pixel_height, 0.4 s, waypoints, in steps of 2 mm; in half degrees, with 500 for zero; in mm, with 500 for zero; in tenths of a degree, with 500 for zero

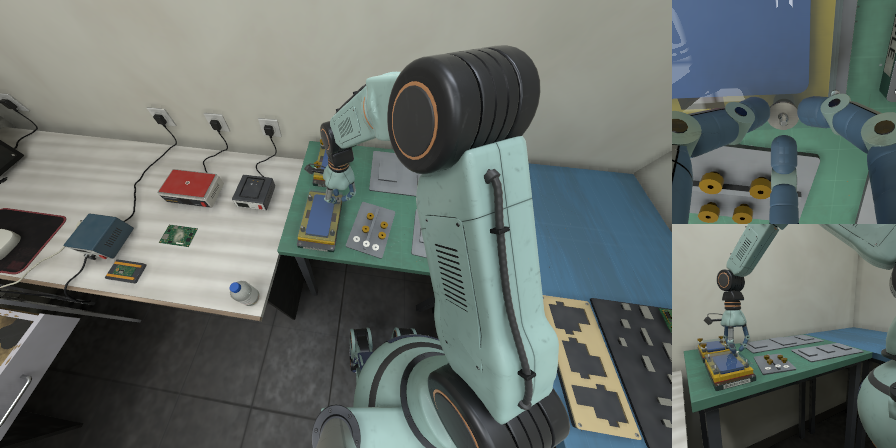R 8 617 449, 0 100 0, 66 0 75, 21, tips 0 -19 147, 16 9 147, -16 9 147. Base. Camera 1503, 0 87 49, 100 0 0

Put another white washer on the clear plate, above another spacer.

R341196453500502500499t500500500i500500500m500500500
